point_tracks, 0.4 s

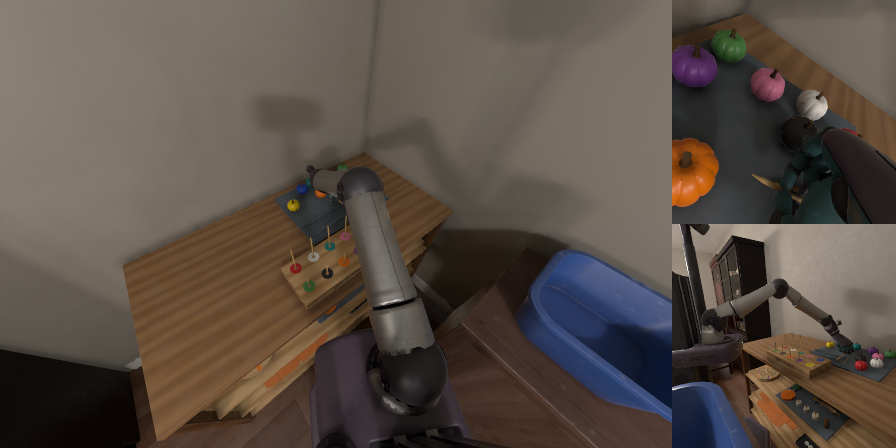R 6 -109 1038, -7 57 82, 78 -48 40, 0, tips 17 38 106, 19 53 107, 7 44 67, -10 40 60, -21 40 54. Base. Head -8 50. Camera 759, 0 -64 -77
0: (338.2, 180.6, 0.940)
1: (334.5, 200.4, 1.034)
2: (337.9, 198.5, 1.042)
3: (0.017, 0.038, 0.106)
4: (0.019, 0.053, 0.107)
5: (0.007, 0.044, 0.067)
6: (-0.010, 0.040, 0.060)
7: (-0.021, 0.040, 0.054)
base: (0.000, 0.000, 0.000)
head: (-0.142, 0.877)

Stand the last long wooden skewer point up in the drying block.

0: (338.3, 178.2, 0.930)
1: (334.6, 198.3, 1.024)
2: (337.9, 196.4, 1.032)
3: (0.018, 0.041, 0.104)
4: (0.019, 0.050, 0.106)
5: (0.007, 0.045, 0.065)
6: (-0.010, 0.041, 0.058)
7: (-0.021, 0.041, 0.053)
